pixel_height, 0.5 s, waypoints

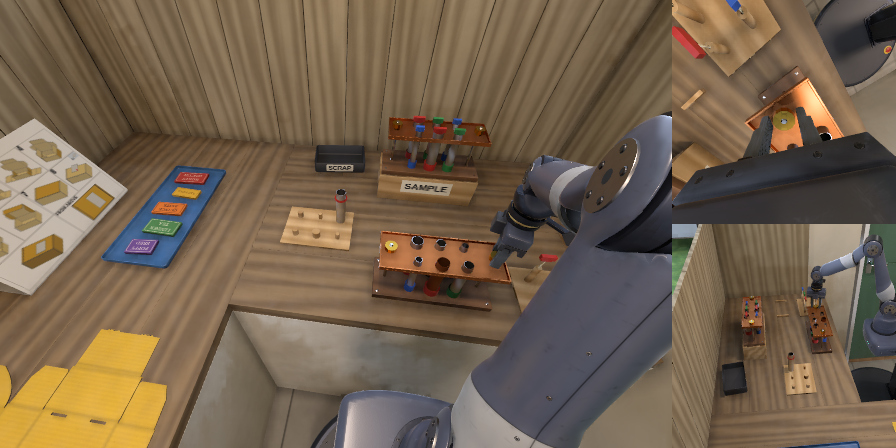R 369 546 392, 0 100 0, -46 0 -89, 36. Base. Camera 702, 0 74 67, 100 0 0

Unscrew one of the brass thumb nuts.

R496255155500632500500 B500500500
